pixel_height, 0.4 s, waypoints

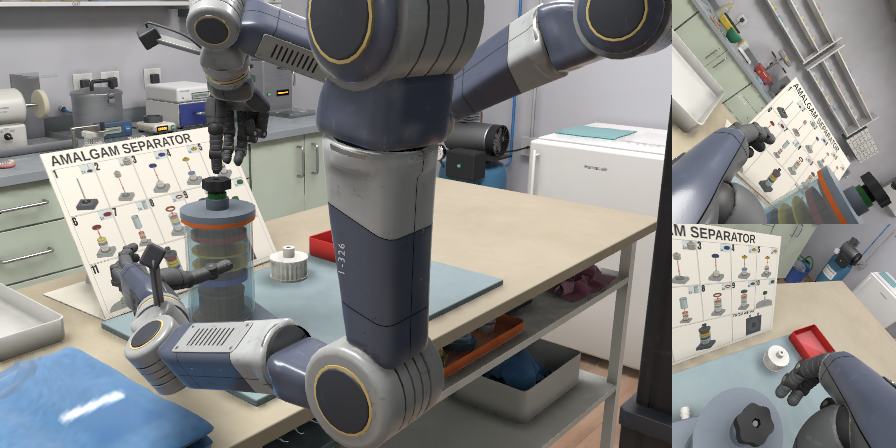R -161 223 1109, -10 100 -1, 19 2 98, 54, tips 15 12 124, 24 81 125, 6 81 125, -10 40 66, -21 39 59. L -216 341 1016, 38 -10 92, 92 0 -39, 96, tips 15 28 114, 21 -122 114, 4 -122 115, -13 -123 112, -28 -118 92. Base. Camera 515, 0 28 96, 100 0 0

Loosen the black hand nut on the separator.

R215161289500511489501t500499500i500500500m500500500l500500500 L180256174500500500500t500500499i500500499m500500500r500500500l500499498 B500500500
